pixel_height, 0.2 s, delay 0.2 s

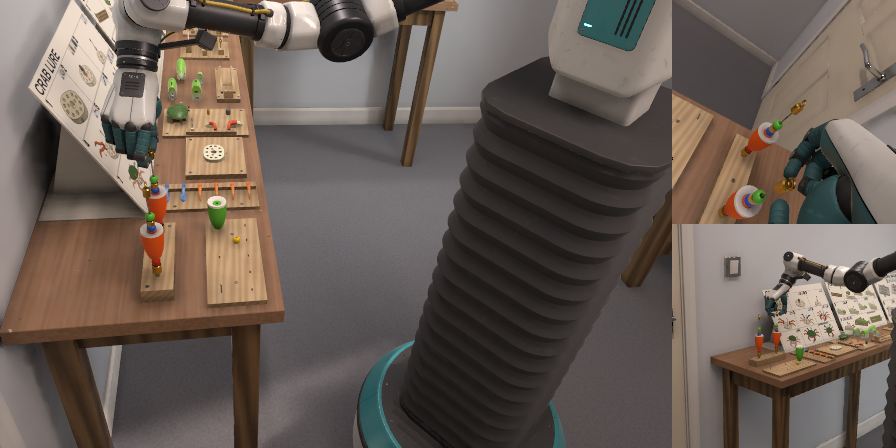R -250 508 762, 0 100 0, 4 0 -100, 10, tips 17 29 107, 18 65 108, 7 43 74, -10 40 66, -21 40 59. Base. Camera 691, 6 62 78, 100 -10 0

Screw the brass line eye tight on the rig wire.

R148159183500491500499t500500500i500500500m500500499r500500500l500500500 B500500500
